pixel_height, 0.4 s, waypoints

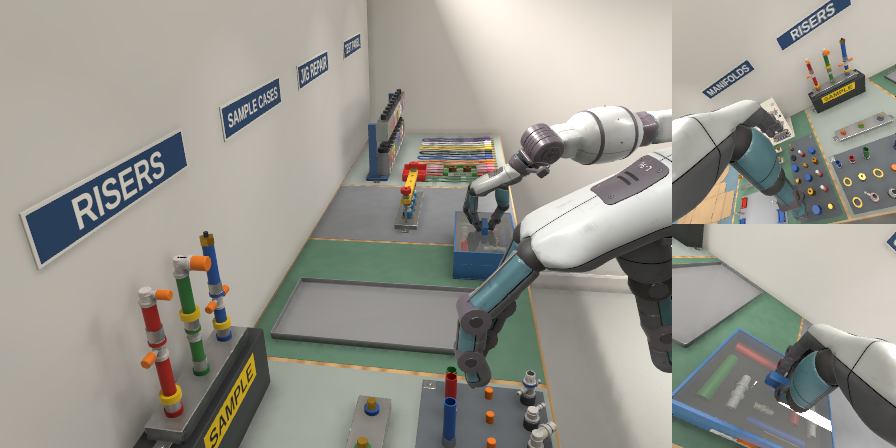R 362 612 1296, -6 100 2, -97 -7 23, 9, tips 20 40 152, 34 69 154, 10 70 154. L 165 268 329, 0 100 1, 100 0 -7, 119, tips 22 14 152, 30 -130 154, 6 -130 154. Base. Camera 714, -2 41 91, 100 6 0

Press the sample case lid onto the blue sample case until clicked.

R482231077499500499491t504527491i497486494m499488495 L565349445499500499500 B500500500
